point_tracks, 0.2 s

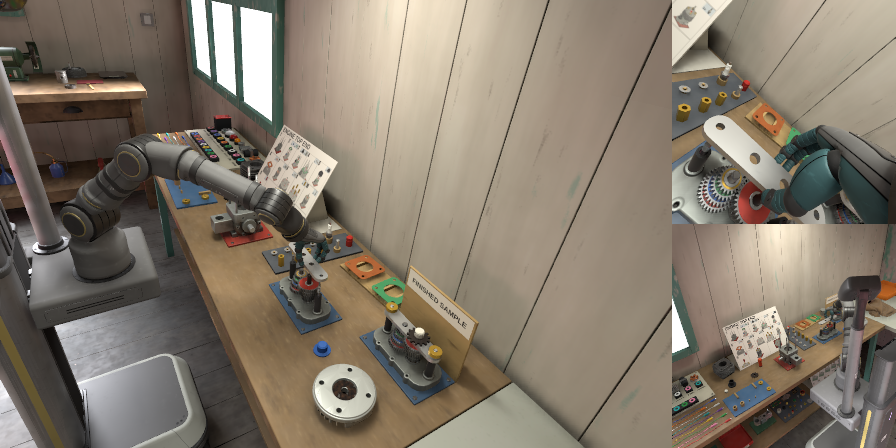R -67 91 977, -12 82 56, 87 -19 46, 30, tips 12 18 104, 20 60 105, 5 60 105. Base. Camera 726, 8 -86 -51
0: (312.6, 219.5, 0.910)
1: (299.7, 261.1, 0.966)
2: (317.3, 256.5, 0.989)
3: (0.012, 0.018, 0.104)
4: (0.020, 0.060, 0.105)
5: (0.005, 0.060, 0.105)
base: (0.000, 0.000, 0.000)

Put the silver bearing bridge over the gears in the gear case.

0: (310.9, 226.1, 0.914)
1: (300.7, 266.4, 0.973)
2: (313.1, 263.1, 0.989)
3: (0.013, 0.028, 0.102)
4: (0.019, 0.055, 0.104)
5: (0.006, 0.055, 0.103)
